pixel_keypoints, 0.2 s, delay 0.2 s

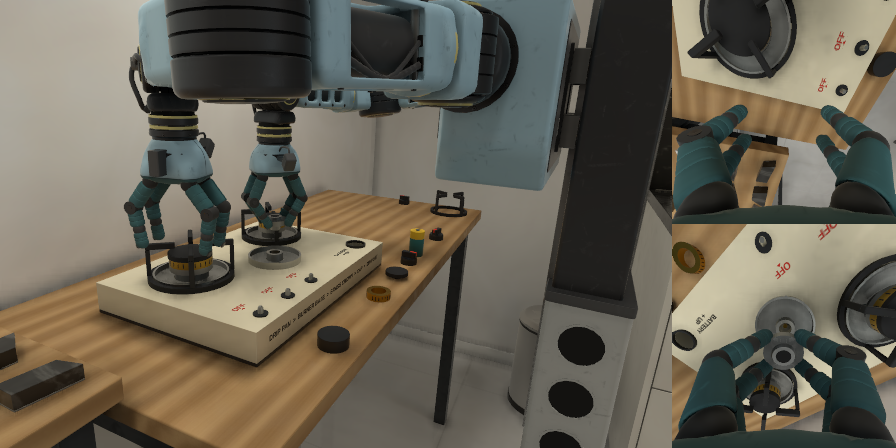R -110 -11 841, -3 96 28, -91 9 -41, 21, tips 19 -19 130, 19 18 130, -19 19 130, -19 -20 130. L -209 19 631, -3 96 28, 97 10 -22, 76, tips 19 46 131, 19 -46 131, -19 -46 131, -19 46 131. Base. Camera 361, 3 -96 -28

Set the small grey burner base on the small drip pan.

R438405503445503499431505507t499515494i503474487m503475488r502527486 L340386500379525499313514501t500501500i500499500m500500500r500500500 B500500500
